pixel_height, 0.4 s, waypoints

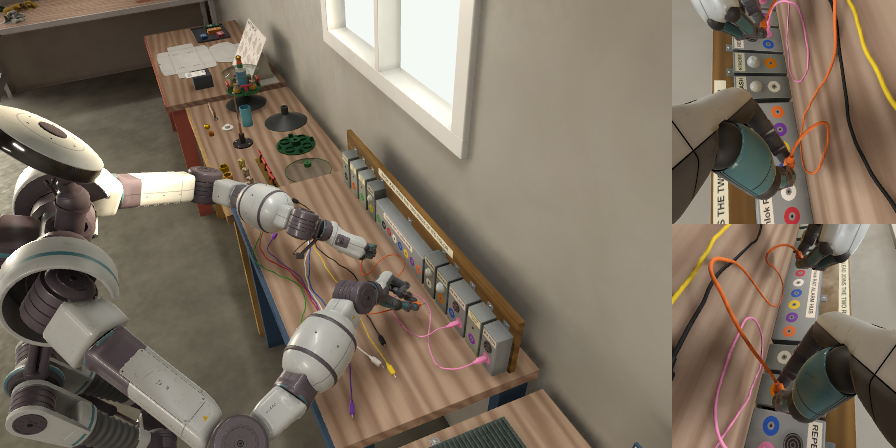R 139 1113 1075, 78 63 2, -1 -2 100, 0, tips 21 44 153, 24 71 155, 9 56 78. L 30 1119 1317, 50 63 60, -77 2 63, 0, tips 21 -45 153, 24 -72 156, 9 -56 79. Base. Camera 1194, -4 61 79, 100 7 0

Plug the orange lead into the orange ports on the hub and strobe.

R415299070500475501500t502515495i502485495m500501500 L383265073499536500500t503486496i502515495m500500500 B500500500
